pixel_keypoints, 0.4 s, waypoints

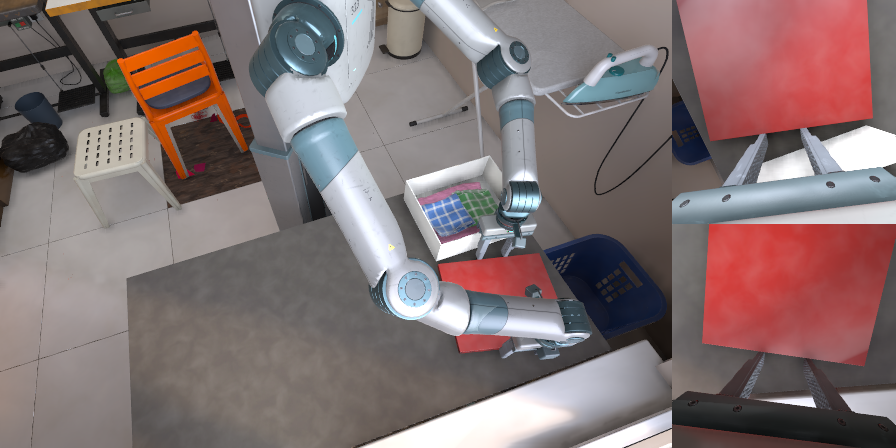R 454 312 983, 6 50 87, 99 -11 -1, 71. L 442 83 1127, 7 56 82, -99 11 1, 61. Base. Camera 1048, -7 -53 -85

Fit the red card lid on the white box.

R699670508663690508699684508 L665510505640547504667543504 B500500500
